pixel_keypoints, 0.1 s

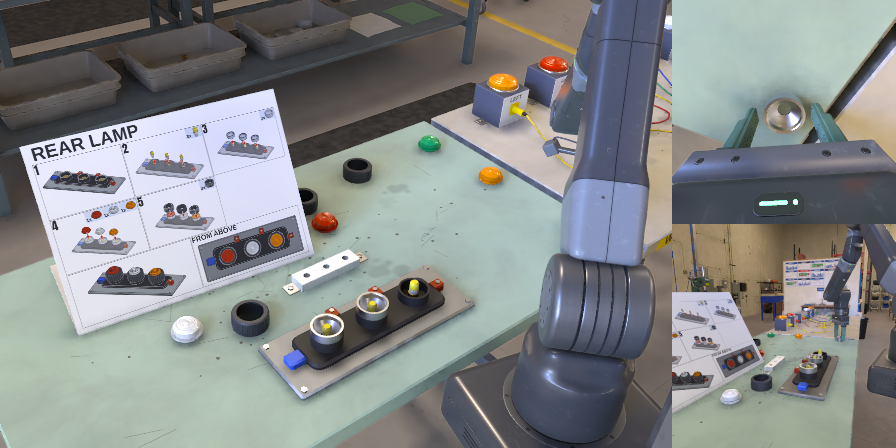R 465 0 1388, -2 80 60, 36 -55 75, 68. Base. Camera 1700, 2 -80 -60

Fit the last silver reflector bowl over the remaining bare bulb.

R758419500741513506744485494
